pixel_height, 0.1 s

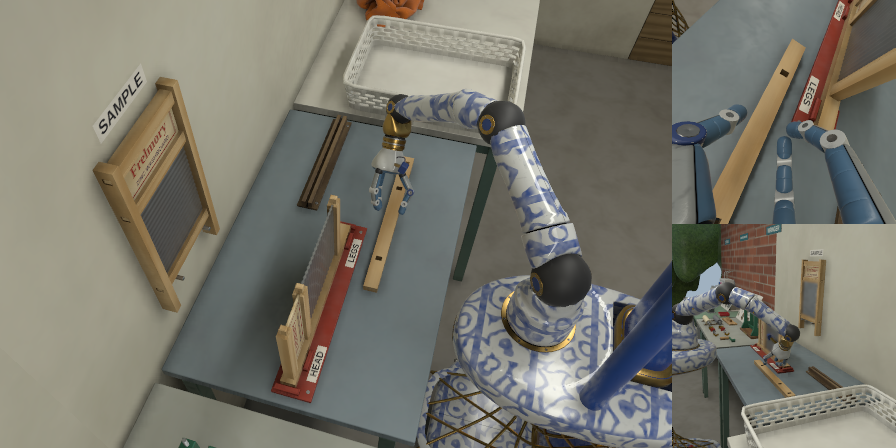R 105 1208 968, -19 75 -64, -96 0 29, 36, tips 0 -55 146, 10 6 147, -10 6 146. Base. Camera 1291, -1 80 60, 100 1 0

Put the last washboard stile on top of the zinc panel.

R382201071501500502499t500500500i500500500m500500500 B500500500
